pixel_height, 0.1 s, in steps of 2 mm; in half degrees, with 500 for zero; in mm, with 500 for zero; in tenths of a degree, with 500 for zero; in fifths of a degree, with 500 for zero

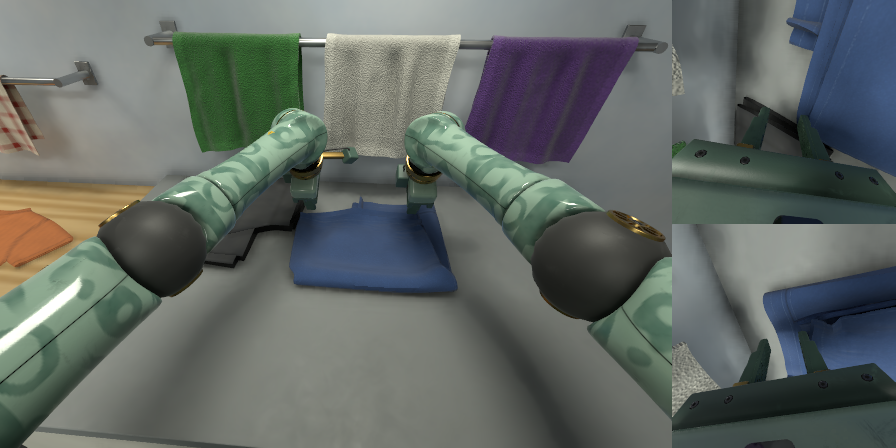R 165 380 573, 5 87 50, -7 50 -86, 40. L -53 382 593, 3 87 50, -7 50 -86, 40. Base. Head 5 38. Camera 1257, 0 62 79, 100 0 0

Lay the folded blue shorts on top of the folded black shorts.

R413190450500501501500 L310187448500500500500 B500500500 E500500
